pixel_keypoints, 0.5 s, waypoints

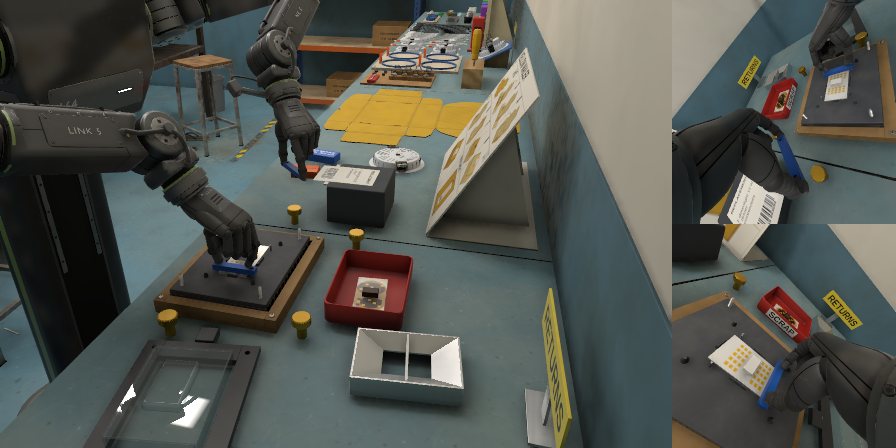R -152 52 786, 1 88 47, 96 12 -24, 22, tips 12 15 104, 13 62 105, 6 37 62, -8 34 55, -18 33 50. L -76 -100 942, 1 88 47, -50 -41 76, 43, tips 13 -1 104, 12 -76 106, 6 -38 53, -8 -36 47, -18 -35 43. Base. Camera 473, -1 -88 -47

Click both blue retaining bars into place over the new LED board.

R390453507386558507411564507t501501500i499502501m500500500r500500500l501500499 L454315500451408494463421506t500483500i501516500m500500501r500500500l500500500 B500500500
